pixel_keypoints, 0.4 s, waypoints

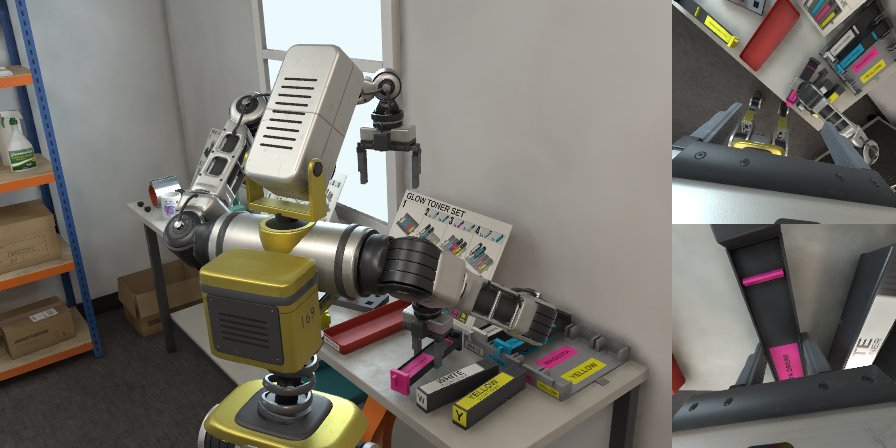R 217 317 1530, 6 93 35, 75 19 -63, 46. L 117 -96 1427, 6 93 36, 90 10 -42, 110. Base. Camera 901, -6 -93 -36

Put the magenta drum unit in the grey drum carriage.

R599573475589637474609648478 L550353499 B500500500
